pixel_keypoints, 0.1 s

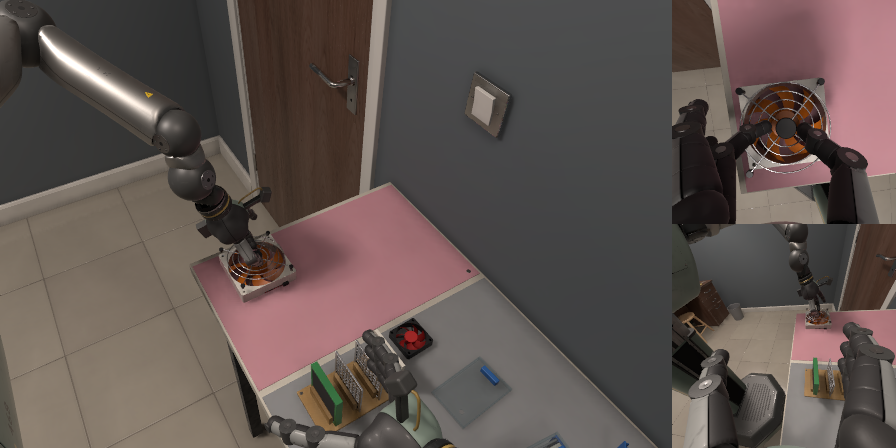R -6 192 603, -65 -28 71, 75 -42 52, 126, tips 0 -75 145, 23 74 147, 0 74 147, -23 74 147. L -164 54 1031, 32 56 77, 35 68 -64, 29, tips 0 24 145, 23 -88 140, 0 -22 147, -23 -86 140. Camera 846, 2 -69 -72

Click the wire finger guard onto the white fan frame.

R570832500 L388489501420548505416530496t500496498i500500500m500507497r500500500
